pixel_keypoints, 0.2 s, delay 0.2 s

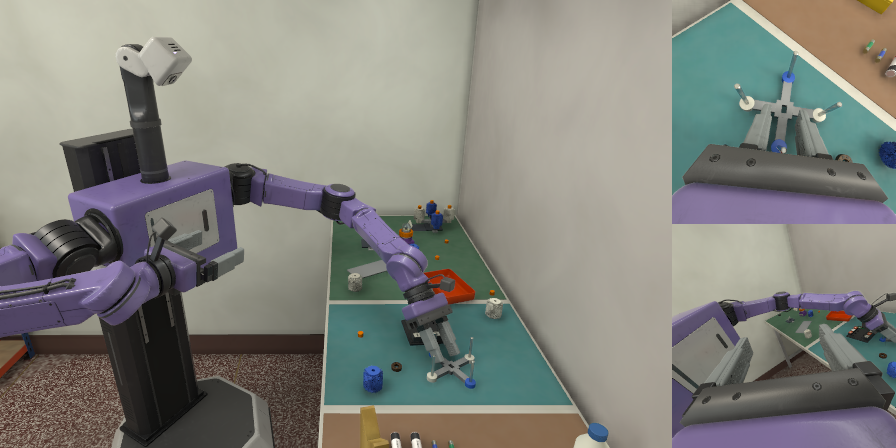R -224 44 830, 50 -28 82, 86 30 -42, 94. L 238 282 966, 36 90 -26, -86 21 -47, 35. Camera 667, -1 -92 -39

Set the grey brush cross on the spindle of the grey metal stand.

R329568500 L585619504598703504617689504
